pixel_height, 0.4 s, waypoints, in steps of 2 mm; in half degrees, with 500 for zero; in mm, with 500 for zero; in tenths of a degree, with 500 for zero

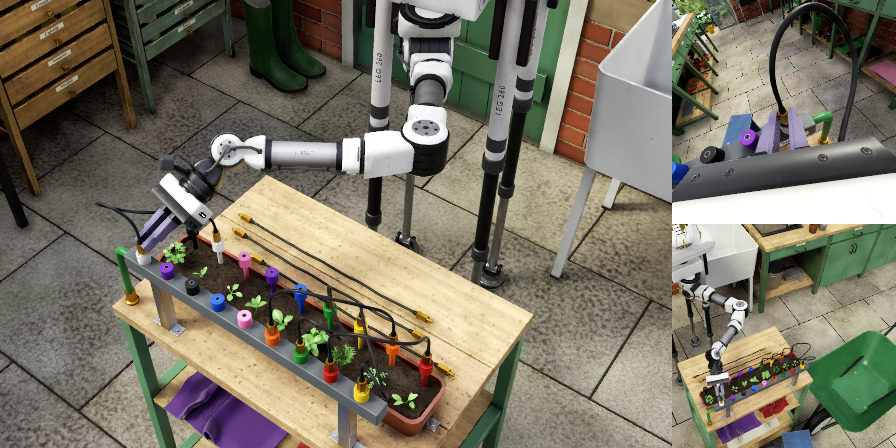R -359 1138 1061, -68 47 -56, -63 0 77, 13. Base. Camera 2199, -1 72 70, 100 1 0

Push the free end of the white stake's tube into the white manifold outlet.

R145241529500499500515 B500500500
